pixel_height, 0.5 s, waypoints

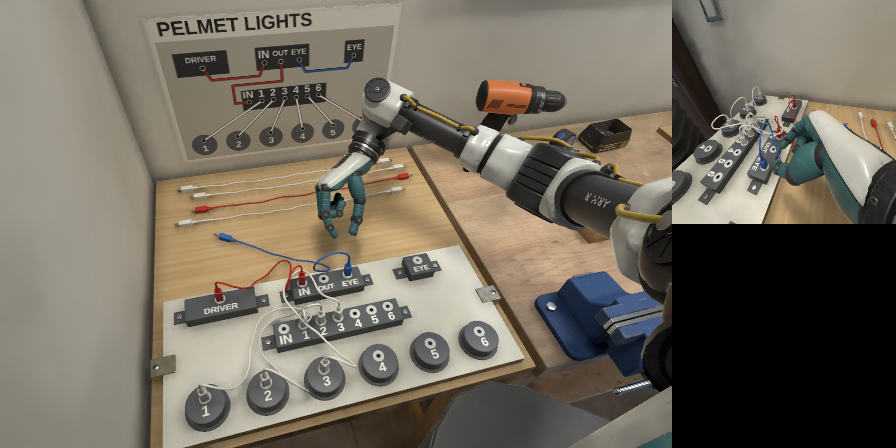R 37 565 493, 12 74 -67, -95 -12 -30, 10, tips 15 29 124, 15 64 125, 7 43 74, -10 40 66, -21 39 59. Base. Camera 677, 3 74 67, 100 -4 0

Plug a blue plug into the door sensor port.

R299216110543473543499t501500500i500500500m500499500r500500500l500500499 B500500500
